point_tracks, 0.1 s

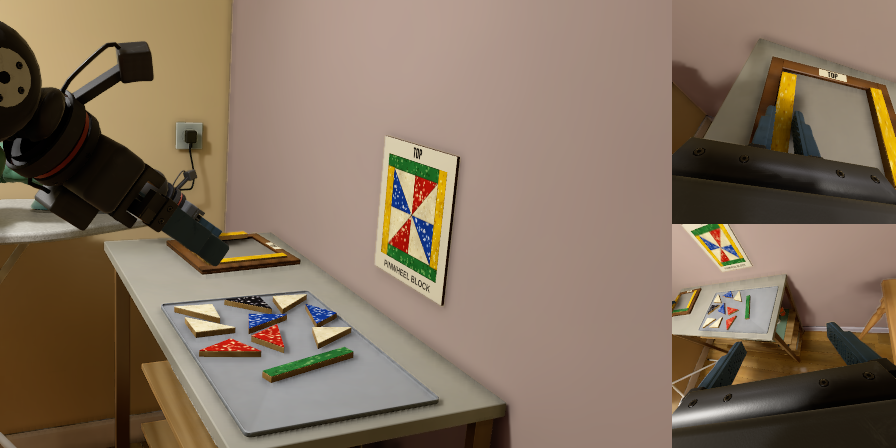R -143 1 646, 48 47 74, 68 33 -65, 110. L -315 16 1902, 65 51 56, 51 24 -82, 23. Base. Camera 540, 7 -97 -24
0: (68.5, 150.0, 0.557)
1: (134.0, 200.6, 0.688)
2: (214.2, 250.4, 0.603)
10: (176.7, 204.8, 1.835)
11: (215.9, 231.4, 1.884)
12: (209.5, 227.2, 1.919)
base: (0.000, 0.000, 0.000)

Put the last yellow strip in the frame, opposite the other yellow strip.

0: (68.5, 150.1, 0.557)
1: (134.1, 200.6, 0.688)
2: (214.3, 250.4, 0.603)
10: (177.7, 205.9, 1.835)
11: (216.2, 232.1, 1.888)
12: (211.2, 228.8, 1.916)
